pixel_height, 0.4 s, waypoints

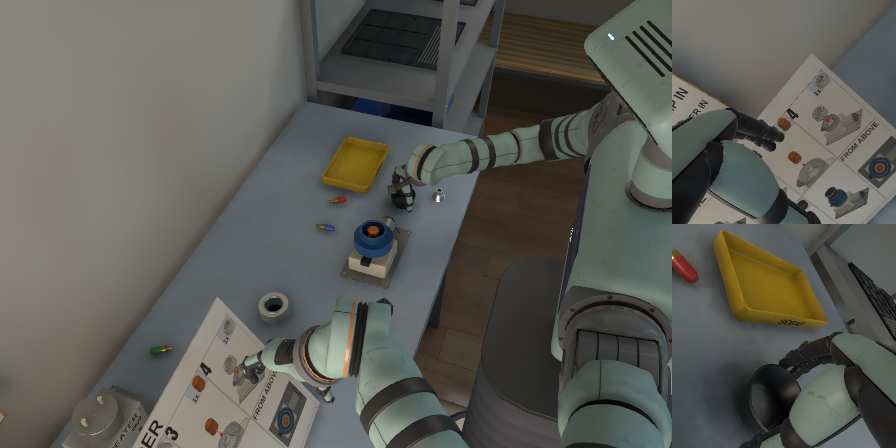R 121 966 1003, 0 100 0, -25 0 97, 72, tips 13 -3 104, 20 82 106, 5 81 105. L -83 682 369, 0 100 0, 93 0 -37, 81, tips 13 10 103, 18 -89 104, 3 -90 105. Base. Camera 990, -3 73 69, 100 4 0

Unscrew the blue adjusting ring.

R403184062500491500494t500505501i500499500m500498500 L291383309500500500500 B500500500
